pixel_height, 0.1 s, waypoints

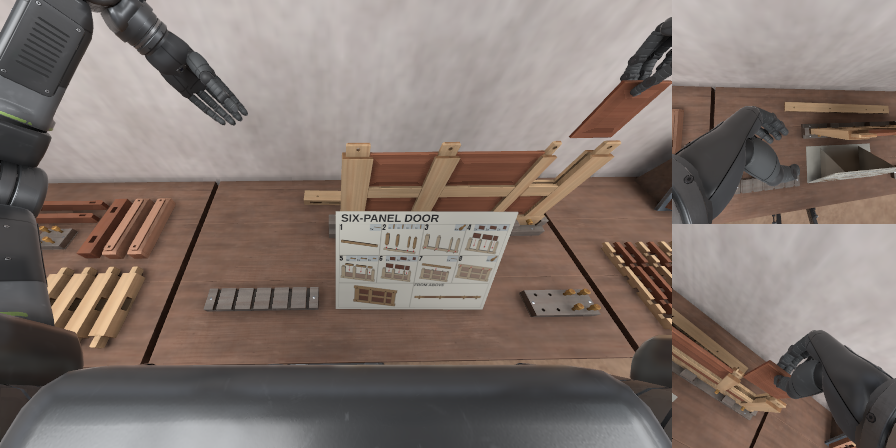R 561 195 457, -1 100 0, -13 0 99, 4, tips 14 35 125, 20 54 125, 5 54 125, -13 53 121, -27 52 109. L -200 233 445, 67 65 -35, 18 -61 -78, 50, tips 15 -14 125, 21 -79 126, 4 -79 126, -12 -80 122, -27 -82 109. Base. Head 0 55. Camera 671, 0 82 57, 100 0 0

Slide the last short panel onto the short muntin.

R627087468502506497496t499519493i500488495m499497499r500497499l500499500 L235107439500500499501t500500500i500500500m500500500r500500500l500500500 B500501500 E500497
